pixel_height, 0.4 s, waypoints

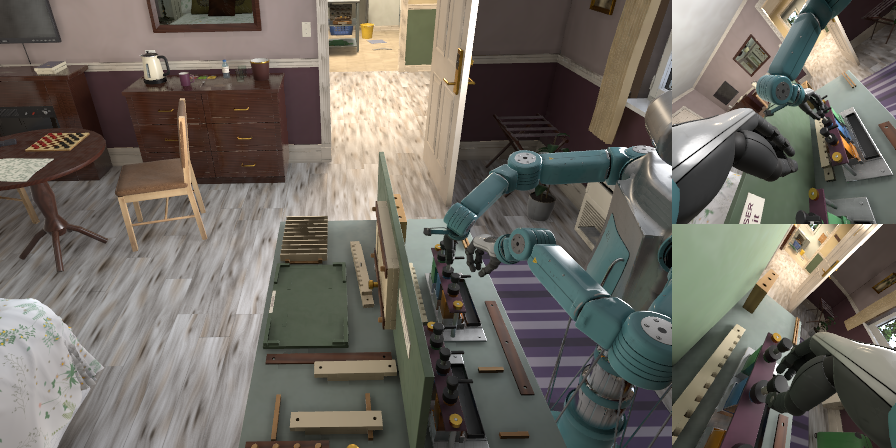R 336 859 1151, 1 100 -4, 24 4 97, 31, tips 15 23 124, 21 69 125, 4 70 125. L 342 710 898, -8 98 18, 40 20 -89, 5, tips 15 -37 125, 21 -57 126, 4 -57 125. Base. Camera 1050, -1 54 84, 100 2 0

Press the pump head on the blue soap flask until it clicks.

R449252205500499500501t500500500i501500500m500500500 L479268340499500500499t500500500i500500500m500501500 B500500500
